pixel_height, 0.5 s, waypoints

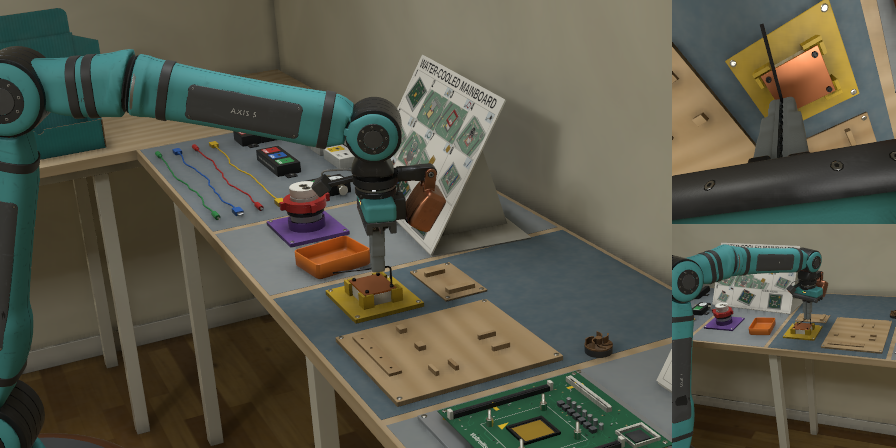R 9 695 1646, -4 100 5, -11 -5 99, 2. Camera 763, -3 35 93, 100 8 0

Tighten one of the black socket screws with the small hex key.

R376260067500540500498
